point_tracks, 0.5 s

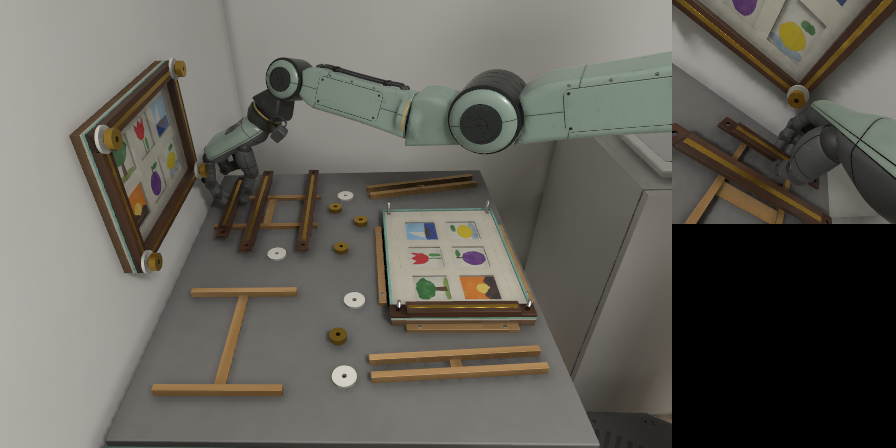R -204 -57 941, -1 81 59, -100 -3 3, 17, tips 19 38 149, 31 74 150, 8 75 150, -14 51 68. Base. Camera 1306, -4 -81 -58
0: (225.5, 139.4, 0.870)
1: (242.3, 194.6, 0.940)
2: (223.9, 194.1, 0.941)
3: (0.019, 0.038, 0.149)
4: (0.031, 0.074, 0.150)
5: (0.008, 0.075, 0.150)
6: (-0.014, 0.051, 0.068)
base: (0.000, 0.000, 0.000)

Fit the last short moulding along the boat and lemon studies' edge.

0: (233.2, 117.5, 0.841)
1: (246.0, 176.3, 0.910)
2: (234.8, 175.4, 0.913)
3: (0.021, 0.053, 0.144)
4: (0.030, 0.067, 0.148)
5: (0.007, 0.067, 0.147)
6: (-0.014, 0.051, 0.067)
